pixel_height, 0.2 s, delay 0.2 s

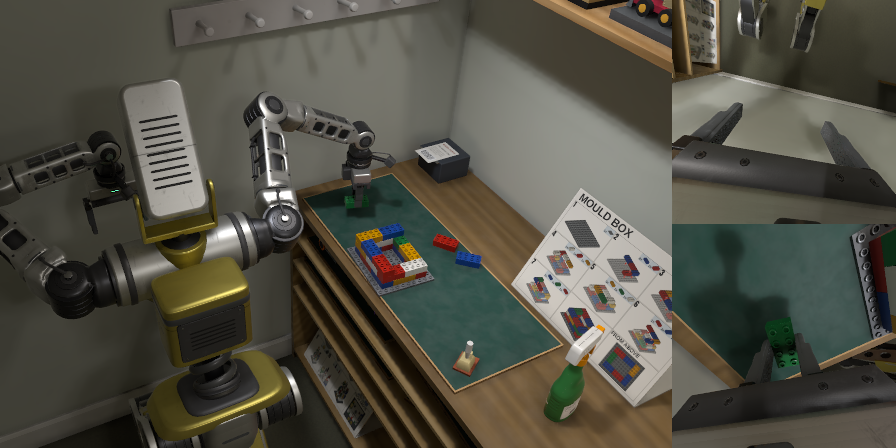R 93 1150 1545, 0 100 0, 15 0 -99, 31. L -487 1041 1285, 0 100 0, -89 0 -46, 110. Base. Camera 1216, 2 63 78, 100 -3 0

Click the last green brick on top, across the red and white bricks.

R371203115499490500490 L119220175 B500500500
